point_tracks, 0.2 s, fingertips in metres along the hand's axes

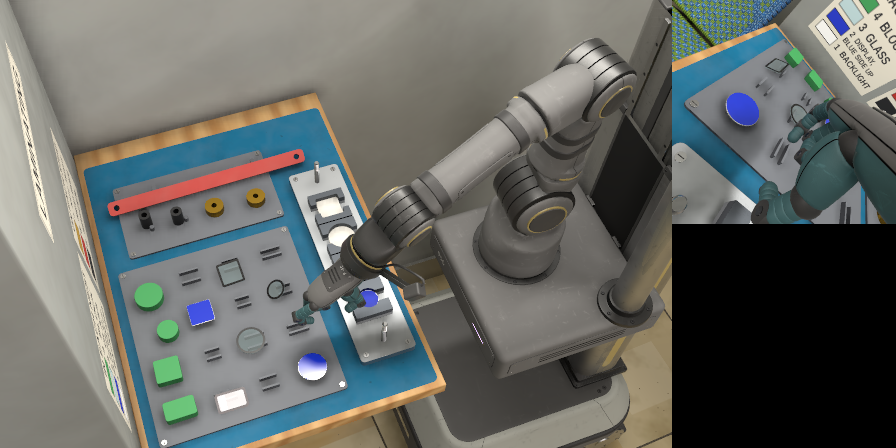R -9 132 1251, 0 54 84, -94 28 -18, 30, tips 13 10 91, 13 68 92, 5 37 62. Base. Camera 1980, 0 -55 -83
0: (327.5, 274.1, 1.150)
1: (344.8, 310.7, 1.255)
2: (311.8, 321.1, 1.246)
3 thumb: (0.013, 0.010, 0.091)
4 index: (0.013, 0.068, 0.092)
5 middle: (0.005, 0.037, 0.062)
base: (0.000, 0.000, 0.000)

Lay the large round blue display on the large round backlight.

0: (311.0, 313.2, 1.127)
1: (329.6, 347.8, 1.232)
2: (296.1, 358.5, 1.223)
